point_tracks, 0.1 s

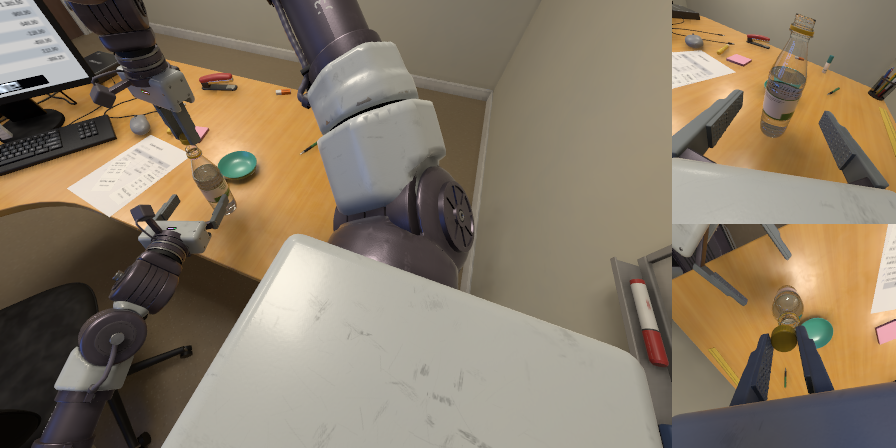R -308 -176 528, 0 56 83, -89 -38 25, 30. L -315 -53 581, 0 -70 72, 100 0 0, 104. Camera 580, 0 -55 -83
0: (153.6, 80.2, 0.429)
1: (197.0, 142.5, 0.522)
2: (179.1, 135.5, 0.535)
10: (174.5, 238.7, 0.495)
11: (225.2, 200.2, 0.581)
12: (171.4, 200.2, 0.581)

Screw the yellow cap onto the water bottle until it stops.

0: (151.0, 79.8, 0.430)
1: (188.9, 139.8, 0.527)
2: (181.7, 137.1, 0.532)
10: (174.7, 238.5, 0.495)
11: (225.4, 200.0, 0.581)
12: (171.6, 200.0, 0.581)
